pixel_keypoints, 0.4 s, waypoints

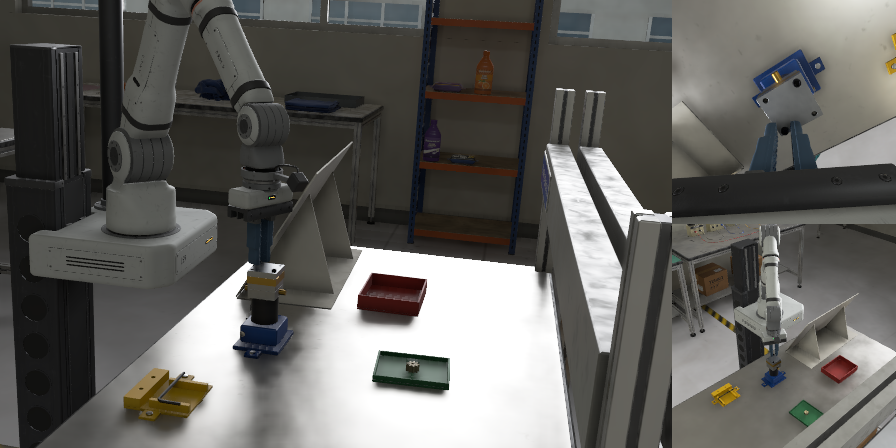R -131 55 1358, -5 97 25, -62 16 -77, 14. Base. Camera 1349, 5 -97 -25

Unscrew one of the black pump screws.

R425444500427544496419548504 B500500500
